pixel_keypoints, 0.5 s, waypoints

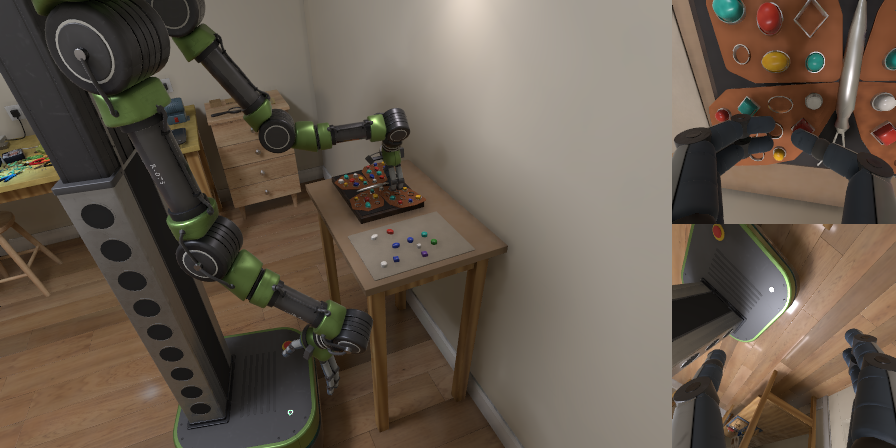R -67 368 1007, -21 77 60, 82 47 -32, 126, tips 0 -75 146, 12 74 147, -12 74 147. L 190 -118 1319, 13 89 43, -17 -41 90, 16, tips 0 16 129, 12 -17 130, -12 -17 131. Base. Camera 1505, -9 -81 -58

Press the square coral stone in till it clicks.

R481673500450690500496740500 L551386504551435506555441500t500504502i500500500m500500500 B500500500
